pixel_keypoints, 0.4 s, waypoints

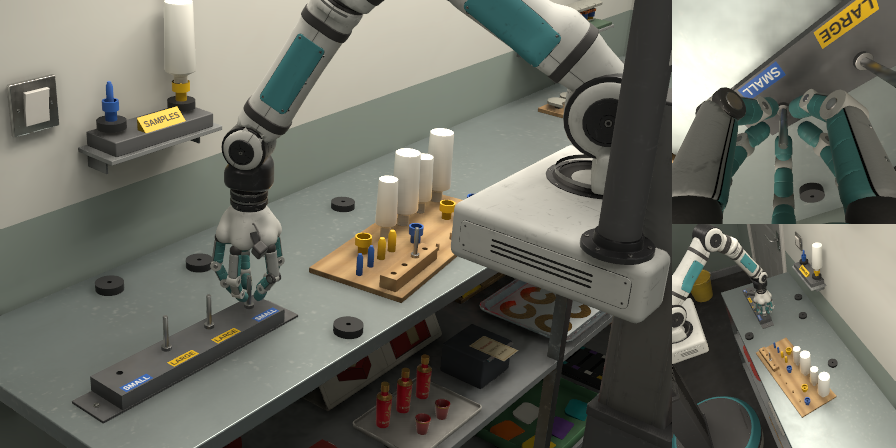R -143 105 1648, -4 90 42, -76 -30 57, 28, tips 0 -22 146, 21 -7 146, 13 18 147, -13 17 147, -21 -7 147. Base. Camera 865, 4 -90 -42

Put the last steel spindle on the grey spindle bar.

R425436490434543491415531489t500500500i500500500m500500500r501500500l500501499
